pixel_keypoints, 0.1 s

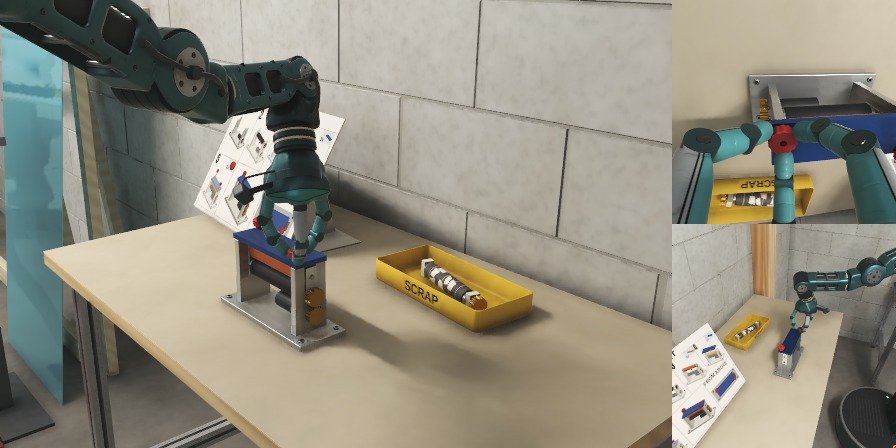R -59 37 1105, -2 87 49, -18 -49 85, 23, tips 0 -21 151, 16 9 151, -17 10 151. Base. Camera 552, 0 -94 -33

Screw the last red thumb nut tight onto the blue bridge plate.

R453426500456543505463528493t500507498i493495496m508494496 B500500500
